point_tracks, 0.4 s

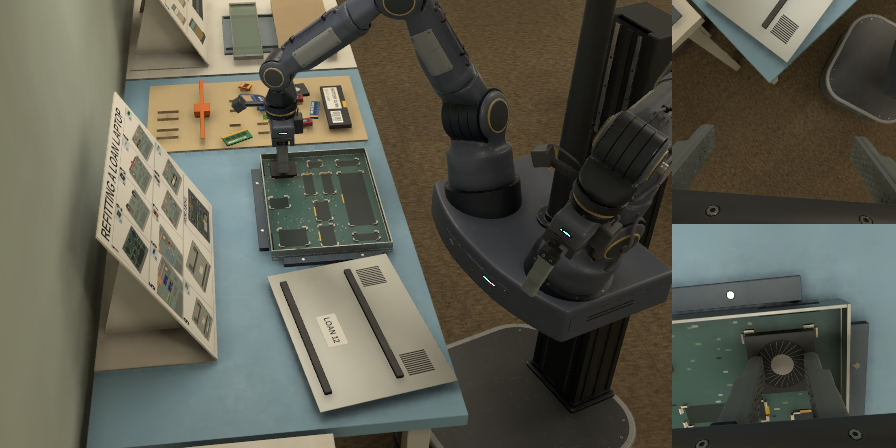R -116 -134 1987, -1 80 60, -12 -60 79, 32. L 297 55 1249, -23 65 72, 65 -45 61, 110. Base. Camera 1907, 1 -80 -60
0: (279.9, 112.7, 1.914)
1: (282.4, 167.6, 1.966)
2: (280.5, 154.6, 2.007)
10: (591.4, 204.6, 1.162)
11: (576.6, 241.2, 1.289)
12: (528.2, 286.8, 1.209)
base: (0.000, 0.000, 0.000)

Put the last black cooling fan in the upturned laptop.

0: (278.0, 97.9, 1.925)
1: (272.0, 156.4, 1.966)
2: (287.0, 136.8, 2.029)
10: (592.4, 204.4, 1.161)
11: (577.4, 241.1, 1.288)
12: (529.2, 286.7, 1.208)
